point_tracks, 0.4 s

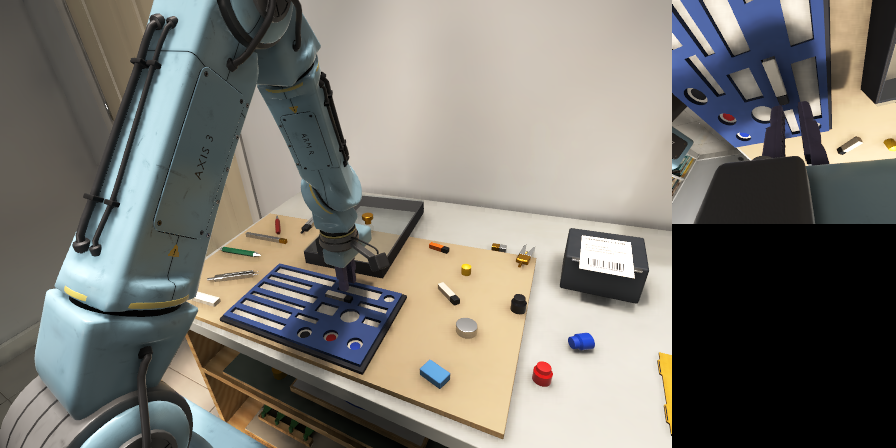R 17 110 703, 13 87 48, 55 -46 69, 15. Base. Camera 499, -12 -87 -48
0: (336.4, 226.1, 0.645)
1: (339.2, 286.7, 0.691)
2: (349.2, 276.2, 0.715)
base: (0.000, 0.000, 0.000)

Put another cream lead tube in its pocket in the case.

0: (401.8, 219.1, 0.633)
1: (396.2, 280.9, 0.680)
2: (412.1, 271.8, 0.698)
